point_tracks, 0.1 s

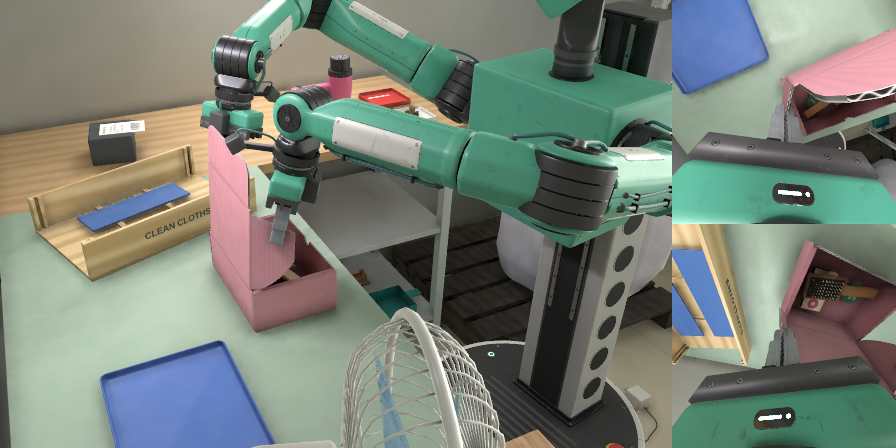R -205 -101 1245, -15 93 34, 84 30 -46, 2. L -92 18 1046, -23 84 48, 11 -47 87, 2. Base. Camera 733, -1 -86 -50
0: (232.2, 106.2, 1.204)
1: (221.7, 167.8, 1.250)
2: (230.5, 170.8, 1.240)
10: (291.9, 166.8, 0.988)
11: (278.3, 230.7, 1.055)
12: (275.7, 237.6, 1.036)
base: (0.000, 0.000, 0.000)

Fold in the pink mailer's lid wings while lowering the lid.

0: (246.2, 109.6, 1.203)
1: (230.6, 169.8, 1.248)
2: (237.0, 173.6, 1.236)
10: (300.5, 164.0, 1.008)
11: (281.4, 228.6, 1.068)
12: (282.0, 234.6, 1.051)
